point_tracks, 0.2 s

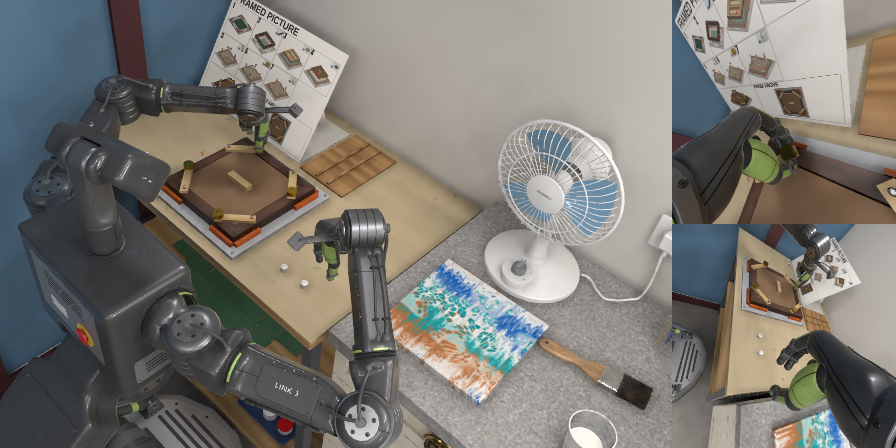R -17 77 1342, -8 71 70, -27 -69 67, 31, tips 15 24 124, 23 70 125, 6 70 125, -10 41 66, -21 39 59. L -191 -203 1796, -8 71 70, 0 70 -71, 21, tips 15 -27 124, 24 -61 126, 6 -64 125, -10 -40 66, -22 -39 60. Base. Camera 1191, 8 -71 -70
0: (330.9, 218.3, 1.258)
1: (329.8, 274.2, 1.325)
2: (322.6, 254.5, 1.359)
3: (0.015, 0.024, 0.124)
4: (0.023, 0.070, 0.125)
5: (0.006, 0.070, 0.125)
6: (-0.010, 0.041, 0.066)
7: (-0.021, 0.039, 0.059)
10: (259.5, 102.6, 1.713)
11: (258.4, 147.3, 1.782)
12: (259.6, 137.2, 1.811)
13: (0.015, -0.027, 0.124)
14: (0.024, -0.061, 0.126)
15: (0.006, -0.064, 0.125)
16: (-0.010, -0.040, 0.066)
17: (-0.022, -0.039, 0.060)
base: (0.000, 0.000, 0.000)

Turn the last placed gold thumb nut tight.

0: (331.0, 218.4, 1.258)
1: (329.8, 274.2, 1.325)
2: (322.7, 254.5, 1.359)
4: (0.024, 0.070, 0.125)
5: (0.006, 0.070, 0.126)
7: (-0.022, 0.039, 0.059)
10: (259.2, 102.6, 1.713)
11: (256.4, 145.0, 1.788)
12: (261.2, 139.9, 1.804)
13: (0.016, -0.036, 0.122)
14: (0.023, -0.059, 0.124)
15: (0.006, -0.060, 0.124)
16: (-0.010, -0.040, 0.064)
17: (-0.021, -0.039, 0.058)
